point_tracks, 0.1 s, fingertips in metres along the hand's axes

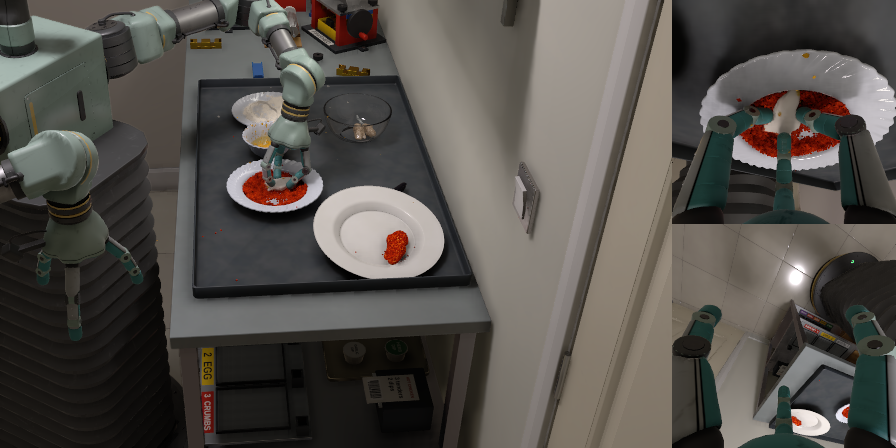R -377 105 1331, -3 81 59, -6 -59 81, 142, tips 0 -82 147, 71 41 147, -71 41 147. L -125 -99 1964, -23 88 42, 94 31 -15, 30, tips 0 24 146, 19 -12 146, -19 -11 146. Base. Camera 1108, 3 -81 -59
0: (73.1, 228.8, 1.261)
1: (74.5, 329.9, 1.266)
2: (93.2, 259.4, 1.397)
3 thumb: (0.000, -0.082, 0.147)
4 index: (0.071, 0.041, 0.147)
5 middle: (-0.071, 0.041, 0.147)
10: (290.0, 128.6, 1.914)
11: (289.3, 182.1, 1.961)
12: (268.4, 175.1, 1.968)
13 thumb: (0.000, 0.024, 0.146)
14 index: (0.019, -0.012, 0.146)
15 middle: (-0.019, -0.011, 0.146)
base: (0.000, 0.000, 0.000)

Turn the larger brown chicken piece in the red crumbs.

0: (73.2, 228.7, 1.261)
1: (74.7, 329.9, 1.266)
2: (93.3, 259.3, 1.397)
3 thumb: (0.000, -0.083, 0.147)
10: (294.3, 130.6, 1.926)
11: (285.0, 184.4, 1.958)
12: (266.6, 175.9, 1.966)
13 thumb: (0.000, 0.023, 0.146)
14 index: (0.018, -0.011, 0.145)
15 middle: (-0.018, -0.010, 0.145)
